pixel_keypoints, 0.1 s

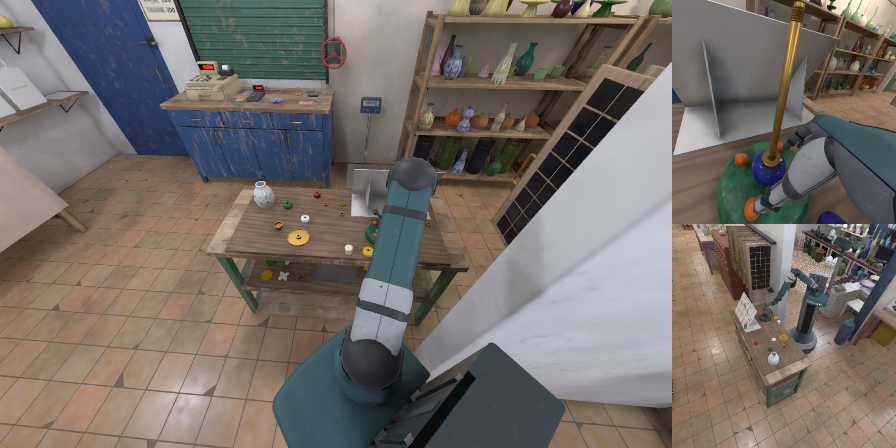R 229 10 1036, -31 32 90, 79 -44 43, 52, tips 16 0 126, 15 90 126, 6 44 74. Base. Head -37 46. Camera 854, 0 -69 -72

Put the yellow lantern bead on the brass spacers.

R563498461543515468551506463t500505498i500499500m500500500 B500500500
